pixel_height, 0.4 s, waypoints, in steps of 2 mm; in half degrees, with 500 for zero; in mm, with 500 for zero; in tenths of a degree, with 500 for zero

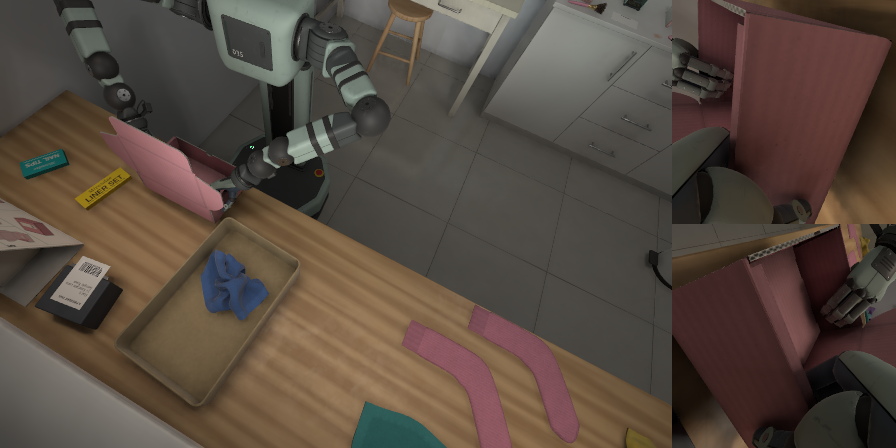R -431 850 578, -24 91 -33, 86 5 -50, 8, tips 13 29 104, 18 49 106, 4 50 106, -10 51 102. L -227 863 467, -20 82 -54, 92 -3 -39, 5, tips 13 -33 103, 17 -50 105, 4 -50 105, -10 -52 102. Base. Camera 1664, 10 89 45, 99 -11 0

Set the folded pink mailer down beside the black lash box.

R158173391500500500492t500505499i499495498m500497499r500501500 L223212385500500500495t502482492i499512496m500508497r500503499 B500500500
